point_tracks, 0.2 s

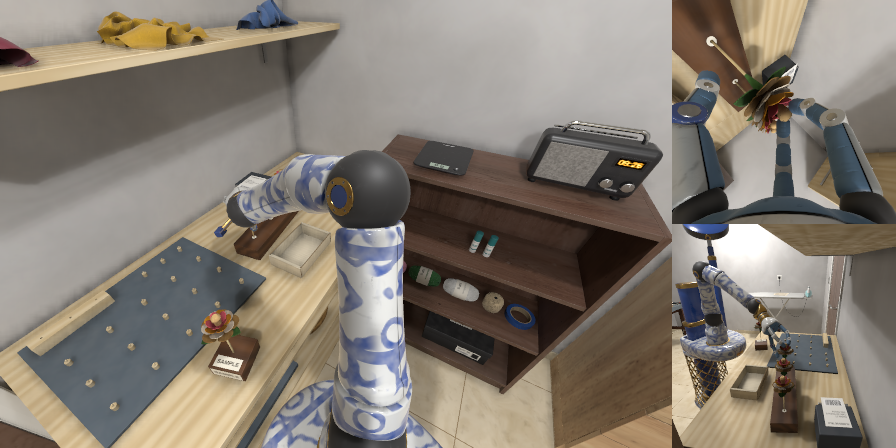R -266 -64 789, -33 -13 93, -29 -93 -23, 60, tips 0 -82 146, 14 7 149, -14 7 148. Base. Camera 1504, 0 -76 -65
0: (243.8, 203.9, 0.677)
1: (248.1, 214.0, 0.799)
2: (238.0, 187.8, 0.780)
3: (0.000, -0.082, 0.146)
4: (0.014, 0.007, 0.149)
5: (-0.014, 0.007, 0.148)
base: (0.000, 0.000, 0.000)

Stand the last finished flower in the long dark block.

0: (244.4, 206.2, 0.680)
1: (247.3, 212.8, 0.800)
2: (239.0, 191.5, 0.783)
4: (0.011, 0.006, 0.148)
5: (-0.010, 0.007, 0.147)
